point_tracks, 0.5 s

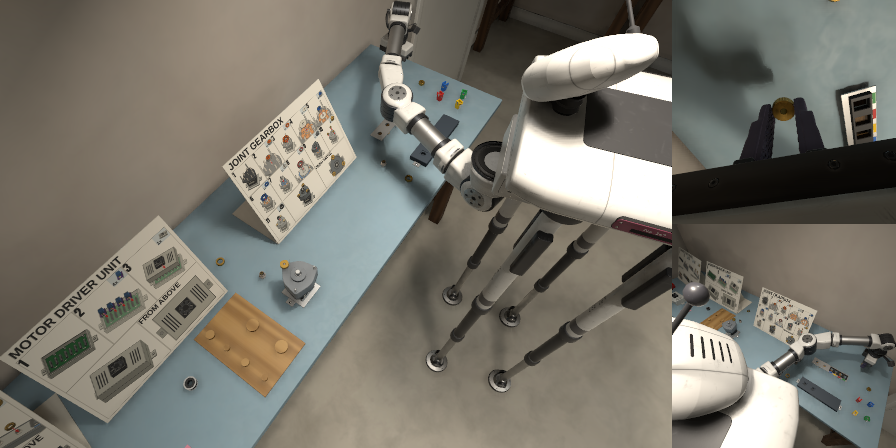R 214 -575 1571, 1 53 85, 76 55 -35, 22. Base. Camera 1968, -1 -53 -85
0: (396.1, 40.0, 1.469)
1: (387.8, 66.5, 1.578)
2: (396.9, 71.2, 1.563)
base: (0.000, 0.000, 0.000)

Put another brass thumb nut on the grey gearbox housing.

0: (396.4, 38.3, 1.458)
1: (388.7, 65.4, 1.566)
2: (395.8, 69.1, 1.556)
